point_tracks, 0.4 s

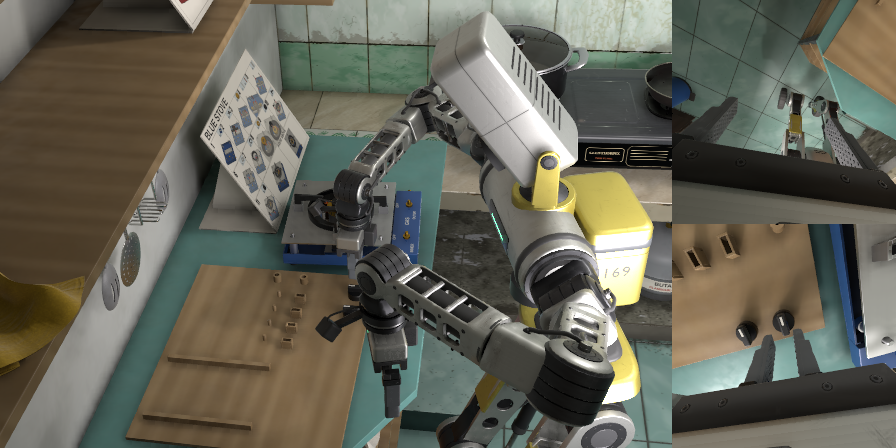R 41 93 1939, 4 79 61, 24 -60 77, 24. L 74 229 1369, 5 79 61, -11 -60 79, 110. Base. Camera 1338, -5 -79 -61
0: (352.6, 221.8, 1.866)
1: (352.0, 274.0, 1.922)
2: (356.8, 260.7, 1.956)
10: (383.5, 318.8, 1.296)
11: (378.3, 346.9, 1.420)
12: (391.7, 411.4, 1.317)
base: (0.000, 0.000, 0.000)

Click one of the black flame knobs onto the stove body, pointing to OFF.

0: (352.6, 225.8, 1.873)
1: (352.7, 277.8, 1.928)
2: (356.2, 264.4, 1.963)
10: (383.5, 318.8, 1.296)
11: (378.3, 347.0, 1.420)
12: (391.7, 411.5, 1.317)
